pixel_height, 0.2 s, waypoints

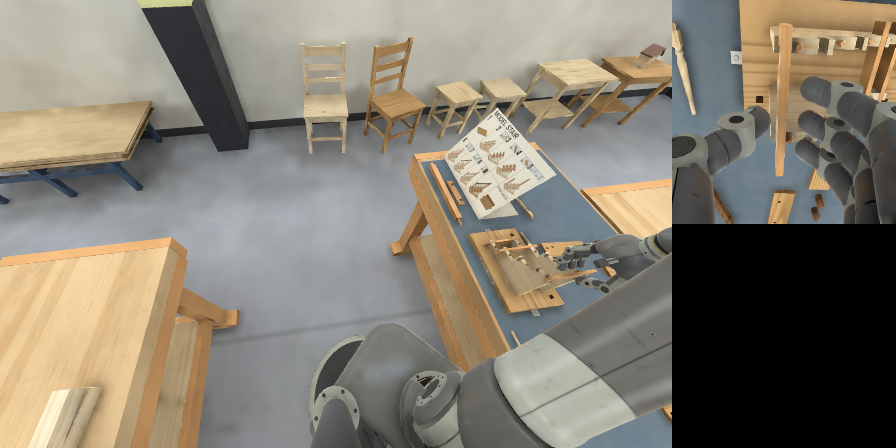R 708 642 244, -1 100 9, -15 -9 98, 23, tips 0 -24 176, 30 21 178, 0 22 178, -30 22 178. Base. Camera 867, 0 84 54, 100 0 0

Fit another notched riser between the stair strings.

R575272213500500500499t500500500i500500500m500500500r500500500 B500500500
